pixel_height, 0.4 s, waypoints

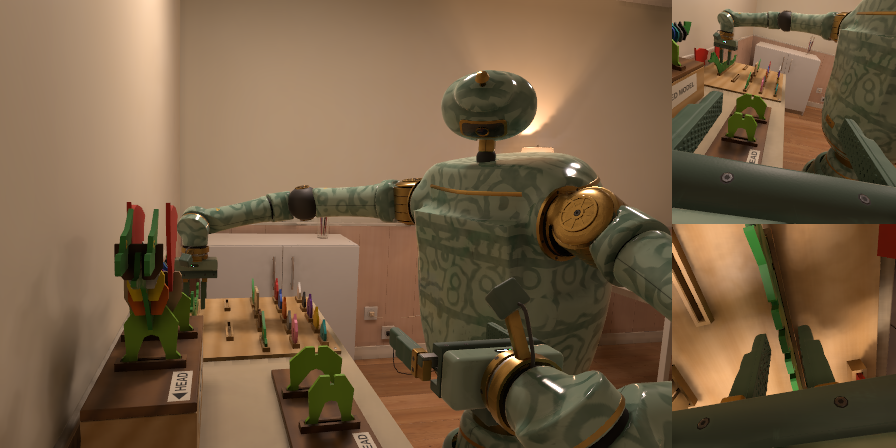R -350 375 1242, 0 100 0, -97 0 -24, 28. L 133 188 536, -25 1 97, 97 0 25, 110. Base. Camera 428, 0 12 99, 100 -4 0

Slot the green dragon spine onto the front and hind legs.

R194305047 L447336240 B500500500
